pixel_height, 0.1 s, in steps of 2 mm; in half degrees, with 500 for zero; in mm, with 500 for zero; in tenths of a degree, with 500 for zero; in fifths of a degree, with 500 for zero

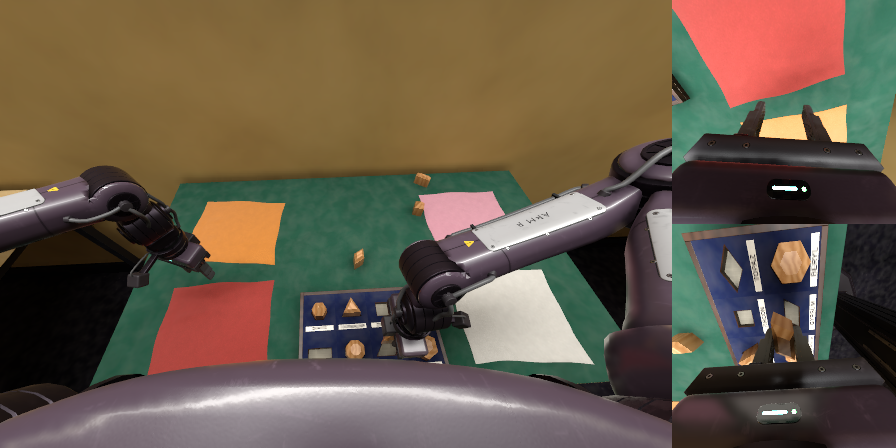R 137 587 107, 0 100 0, 6 0 -100, 25. L -348 563 253, 0 100 0, -95 0 30, 53. Base. Head 0 54. Camera 1505, 0 82 58, 100 0 0

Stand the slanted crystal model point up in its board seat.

R396343451500500500494 L198270471 B500500500 E499500
